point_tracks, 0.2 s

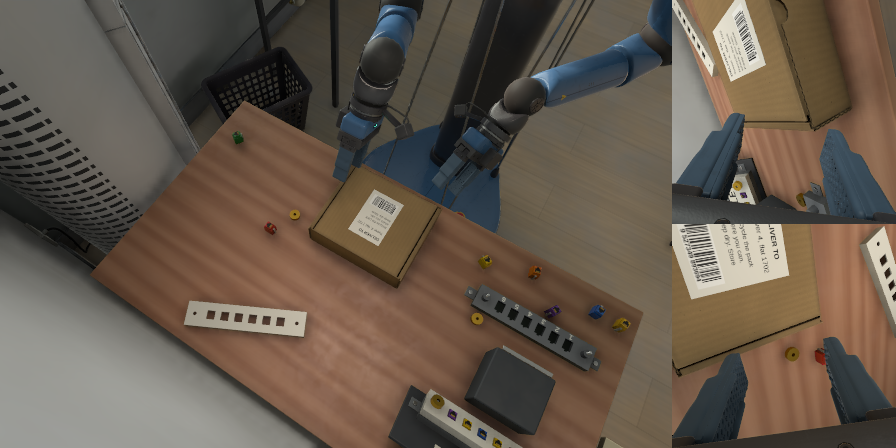R 25 -116 889, -24 73 64, -46 49 -74, 61. L 240 -84 935, -57 73 37, 66 15 73, 60. Base. Camera 944, -1 -40 -92
0: (364.2, 113.4, 0.813)
1: (355.7, 158.3, 0.919)
2: (338.4, 174.0, 0.859)
10: (486.4, 138.8, 0.891)
11: (455.8, 187.6, 0.965)
12: (437.9, 179.7, 0.906)
base: (0.000, 0.000, 0.000)

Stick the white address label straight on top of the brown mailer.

0: (362.3, 111.8, 0.811)
1: (353.6, 157.2, 0.917)
2: (336.2, 172.5, 0.857)
10: (501.2, 143.3, 0.861)
11: (470.2, 192.5, 0.940)
12: (448.9, 183.9, 0.888)
